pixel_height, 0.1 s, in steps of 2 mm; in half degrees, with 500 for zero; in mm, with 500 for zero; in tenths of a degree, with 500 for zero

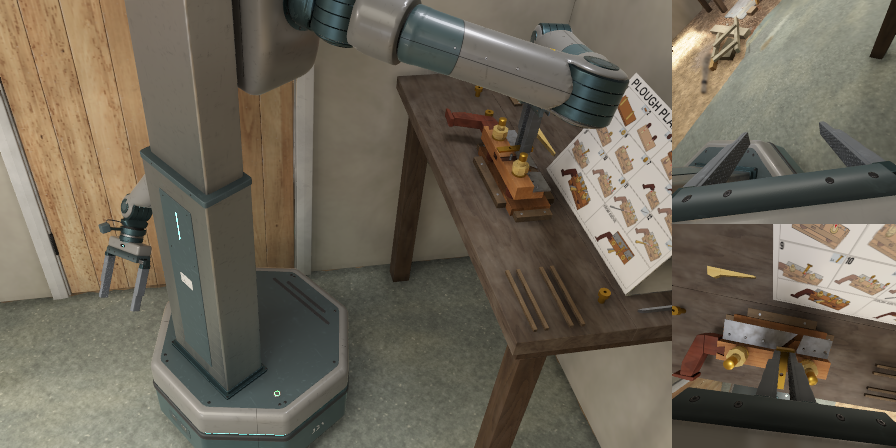R 462 922 1296, -1 100 0, 21 0 -98, 15. L -543 1454 1263, -18 77 -61, -79 26 56, 128. Base. Camera 1845, 2 67 74, 100 -3 0

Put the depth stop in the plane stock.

R526145459501506499485 L118299196 B500500500
